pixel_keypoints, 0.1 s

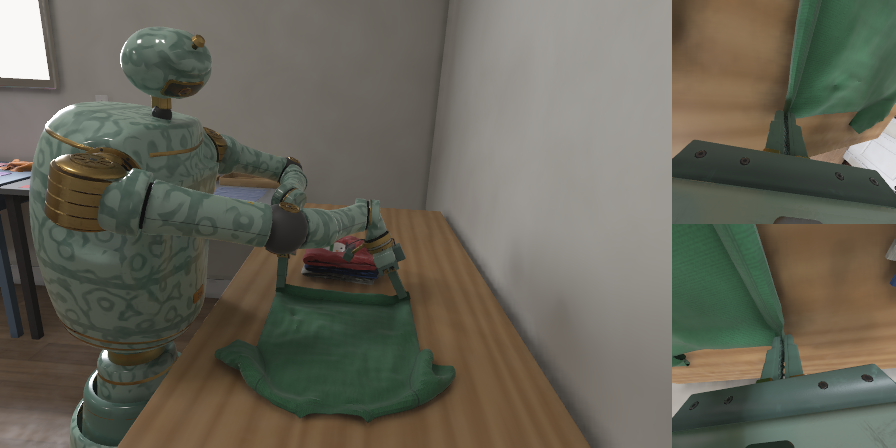R 159 166 1043, 42 90 15, 8 -20 98, 4. L -136 146 1060, -8 99 -15, -5 -15 -99, 4. Base. Camera 501, 5 -95 -30

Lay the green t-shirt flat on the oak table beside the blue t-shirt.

R544536502564603505563599499 L449517503445588506445588499 B500500500
